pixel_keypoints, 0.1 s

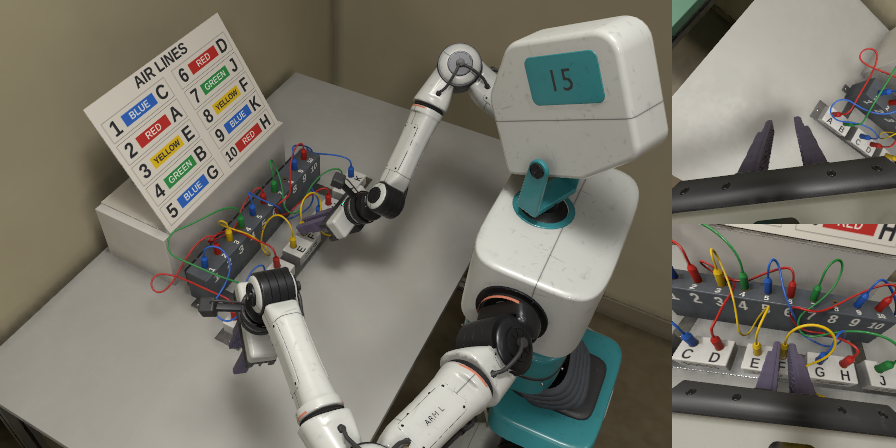R -70 3 1532, -66 19 73, 49 -63 61, 13. L -172 233 1182, -31 53 79, -23 -85 47, 36. Base. Camera 1173, 1 -69 -72

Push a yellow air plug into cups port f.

R503487502467508505472499500 L416654500 B500500500
